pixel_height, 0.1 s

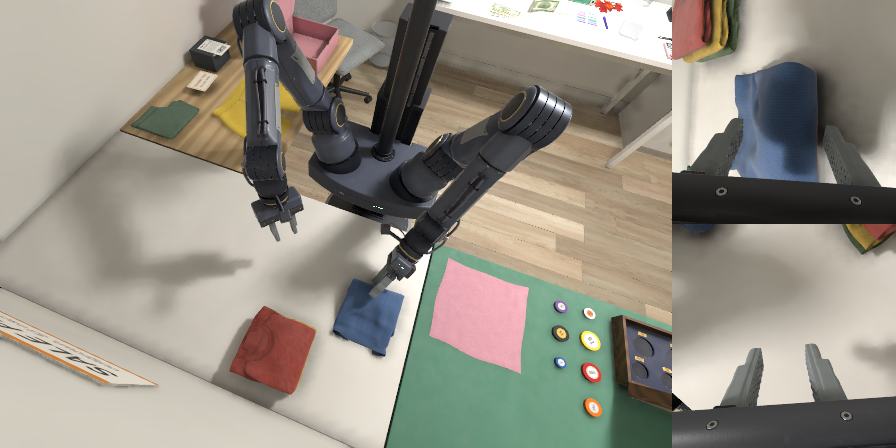R -92 716 368, 12 97 -21, -87 0 -49, 38. L 156 811 257, -56 67 -49, 25 70 66, 72. Base. Camera 864, 5 87 48, 100 -6 0

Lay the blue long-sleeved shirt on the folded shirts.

R284231149 L373288045500500500500 B500500500
